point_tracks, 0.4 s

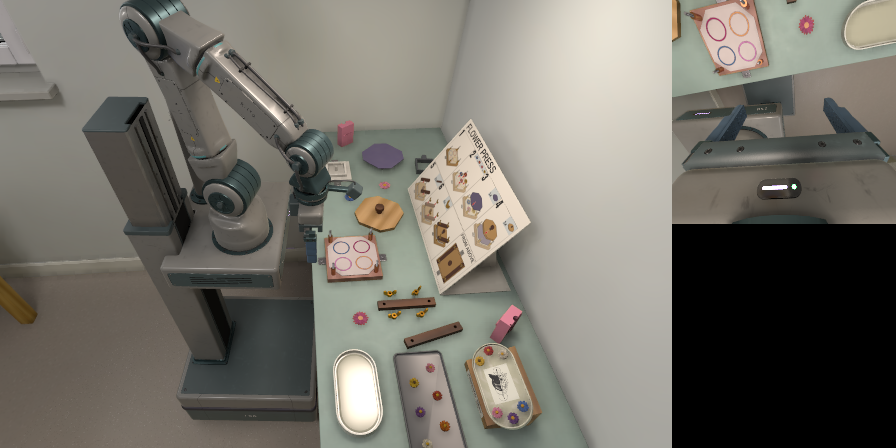R -50 28 888, -1 70 72, -1 72 -70, 110. Base. Camera 891, 1 -69 -72
0: (310.6, 195.1, 0.802)
1: (314.1, 214.9, 0.934)
2: (310.9, 258.4, 0.843)
base: (0.000, 0.000, 0.000)

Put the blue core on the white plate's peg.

0: (323.7, 168.8, 0.884)
1: (325.3, 191.6, 1.012)
2: (323.7, 225.7, 0.930)
